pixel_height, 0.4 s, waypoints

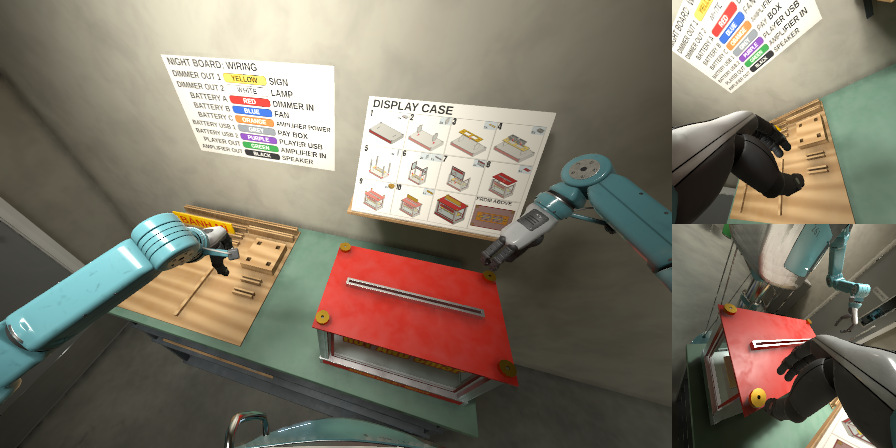R 381 449 333, 0 100 0, -94 0 -33, 38, tips 14 20 124, 22 73 125, 4 74 125. L -266 475 349, 0 100 0, 20 0 -98, 38, tips 16 -20 124, 21 -73 125, 4 -73 125. Base. Head 0 45. Camera 805, 0 70 71, 100 0 0

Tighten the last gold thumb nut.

R498263343500500500501t500500500i500500500m500500500 L235265329500509500500t500500500i500500500m500500500 B500500500 E501500
